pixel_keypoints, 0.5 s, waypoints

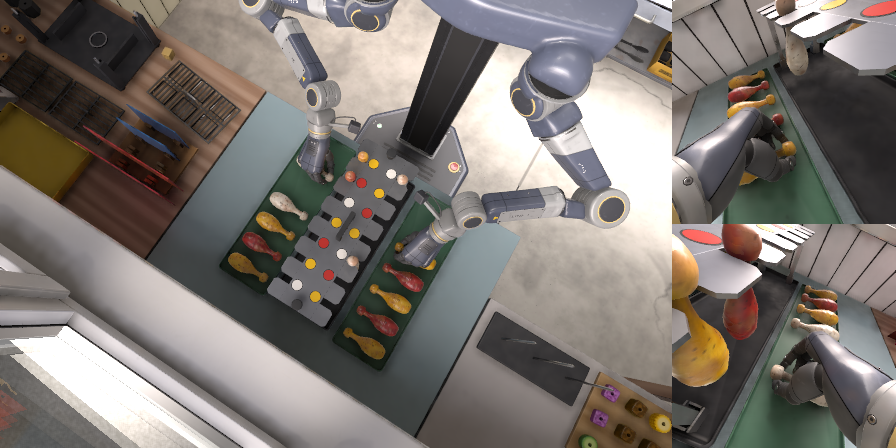R -25 -135 1173, 27 37 89, -53 83 -18, 8, tips 15 30 124, 15 63 126, 6 44 71, -10 40 63, -21 39 57. L 175 64 1128, -26 5 97, 54 -82 18, 9, tips 15 -29 124, 16 -64 125, 6 -43 72, -10 -40 63, -21 -39 57. Base. Camera 1135, 0 -22 -98

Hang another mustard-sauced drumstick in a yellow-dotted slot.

R472380453490412455486420456t500507498i501492498m500500495r500500495l500501496 L591534453570526456566536457t500492498i501508498m500500495r500500495l500499496 B500500500
